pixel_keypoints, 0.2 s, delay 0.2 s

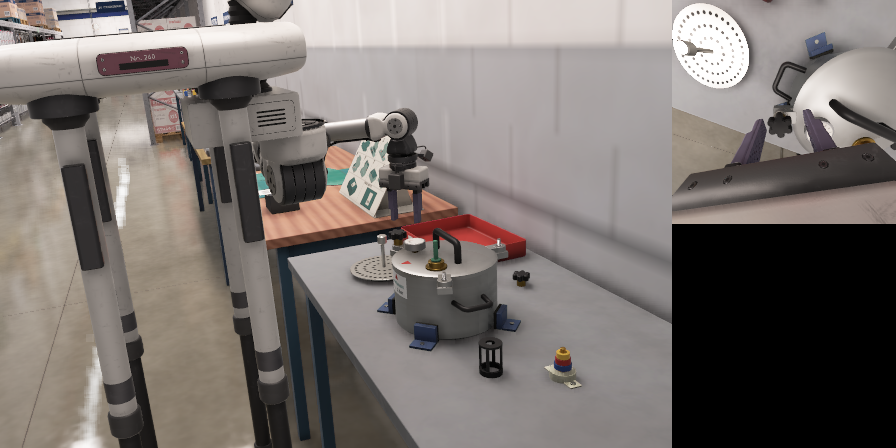R 168 -19 1538, 9 95 30, 81 10 -57, 52. Base. Camera 660, -9 -95 -29

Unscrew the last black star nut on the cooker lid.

R557420496548490498572496493 B500500500
